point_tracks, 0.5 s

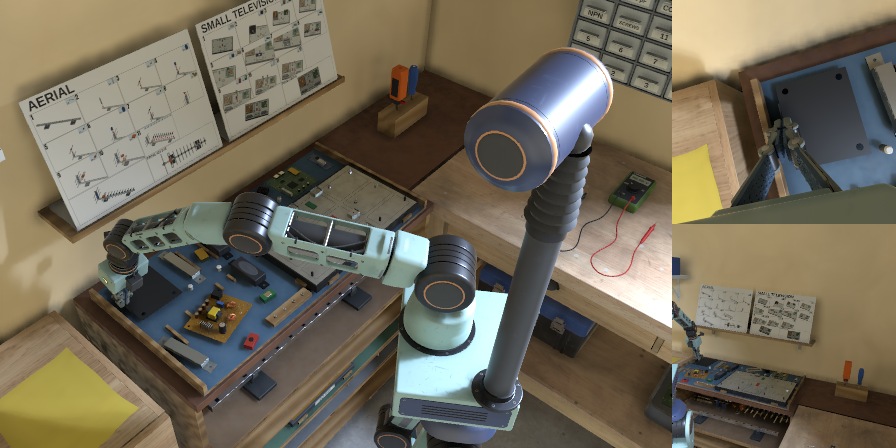R -522 182 1647, -27 54 80, 67 -50 56, 0. Base. Camera 1299, 1 -74 -68
0: (122.1, 274.5, 1.551)
1: (117.7, 300.1, 1.642)
2: (124.7, 295.5, 1.653)
base: (0.000, 0.000, 0.000)

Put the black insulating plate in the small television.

0: (124.0, 267.8, 1.542)
1: (119.5, 294.0, 1.633)
2: (126.6, 289.3, 1.644)
